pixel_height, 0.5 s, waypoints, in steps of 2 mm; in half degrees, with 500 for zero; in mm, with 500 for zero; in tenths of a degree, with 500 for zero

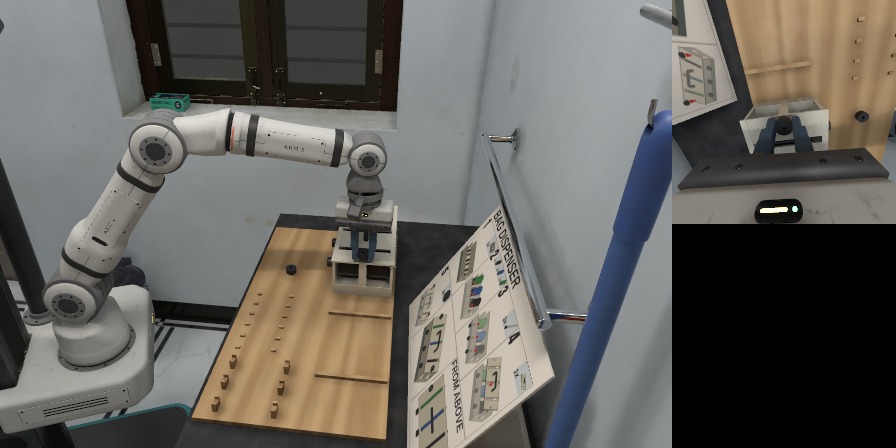R 56 604 889, 0 100 0, -98 0 18, 23. Base. Camera 1551, 0 51 86, 100 0 0

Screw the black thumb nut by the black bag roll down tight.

R362252474500621499494 B500500500
